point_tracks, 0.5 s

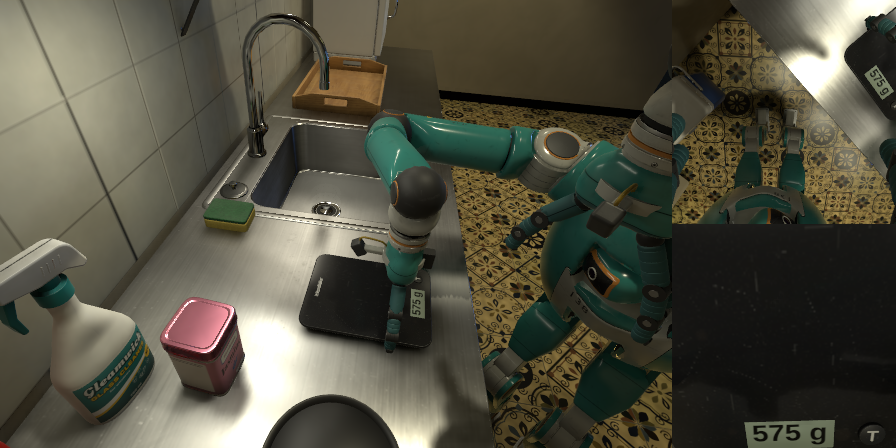R 100 138 635, -5 77 64, 17 -62 76, 126, tips 0 -89 136, 12 93 134, -12 93 134. L 263 58 395, -4 76 65, -58 -54 60, 126, tips 0 75 145, 12 -74 147, -12 -74 147. Camera 1434, 4 -76 -65
0: (403.1, 252.4, 0.559)
1: (389.2, 337.0, 0.580)
2: (393.4, 271.0, 0.691)
3: (0.000, -0.089, 0.136)
4: (0.012, 0.093, 0.134)
5: (-0.012, 0.093, 0.134)
10: (639.2, 185.1, 0.318)
11: (515.5, 238.0, 0.439)
12: (648.3, 323.4, 0.351)
13: (0.000, 0.075, 0.145)
14: (0.012, -0.074, 0.147)
15: (-0.012, -0.074, 0.147)

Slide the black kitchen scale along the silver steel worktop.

0: (428.3, 254.8, 0.555)
1: (414.0, 339.9, 0.576)
2: (414.1, 273.1, 0.687)
3: (0.000, -0.065, 0.146)
4: (0.012, 0.075, 0.143)
5: (-0.012, 0.075, 0.143)
10: (639.4, 185.0, 0.318)
11: (515.6, 237.9, 0.439)
12: (648.4, 323.3, 0.351)
